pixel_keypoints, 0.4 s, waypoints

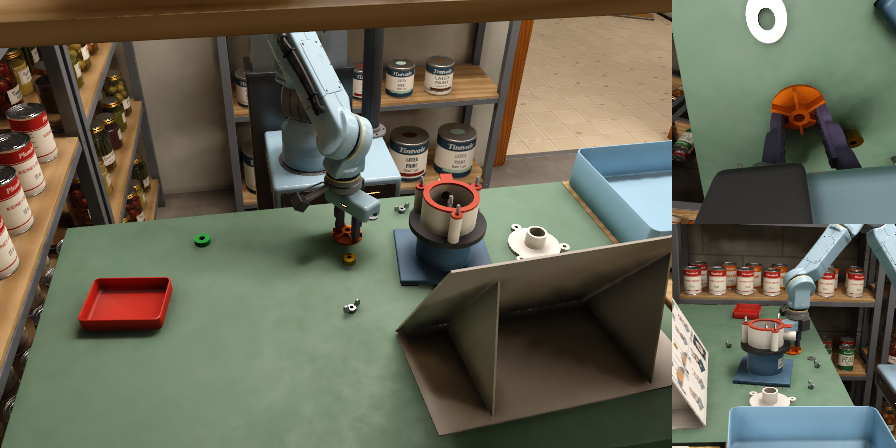R 11 1 1153, -1 79 61, 70 44 -56, 31. Base. Camera 721, 1 -79 -61

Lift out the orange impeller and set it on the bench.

R506421500494488503516510497 B500500500
